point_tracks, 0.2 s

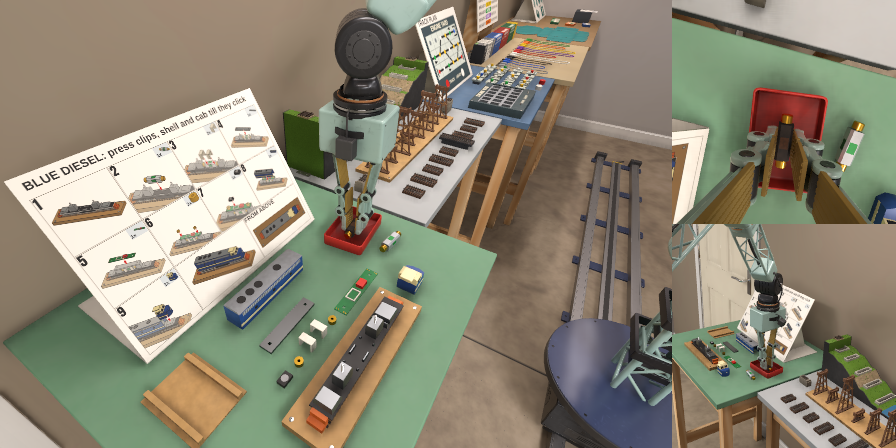R 38 -9 763, -1 78 62, 90 28 -34, 17. Camera 505, 1 -78 -62
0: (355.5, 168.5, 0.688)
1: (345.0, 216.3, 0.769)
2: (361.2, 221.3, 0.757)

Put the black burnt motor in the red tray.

0: (355.7, 170.1, 0.691)
1: (346.0, 217.9, 0.771)
2: (360.0, 222.2, 0.760)
